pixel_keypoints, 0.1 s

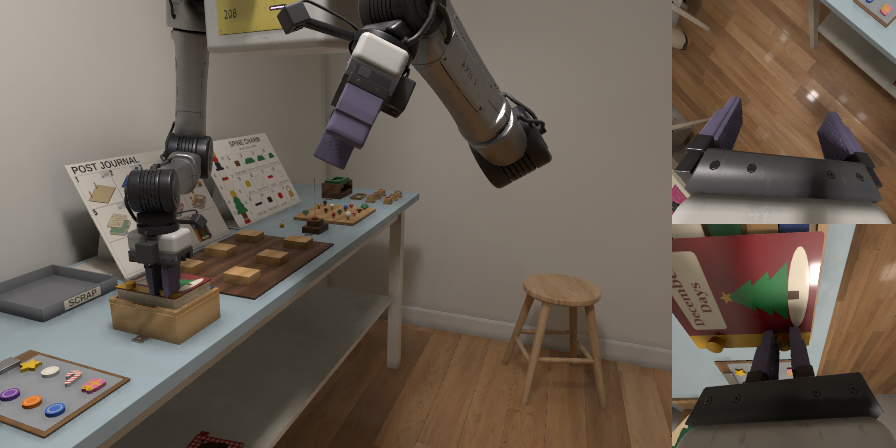R -305 110 912, 1 96 27, 96 6 -26, 17. L 4 -86 543, -40 90 -14, -15 9 98, 94. Base. Camera 443, -1 -96 -26

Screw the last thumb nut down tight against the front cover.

R321494499326589501331593496 L546234499 B500500500
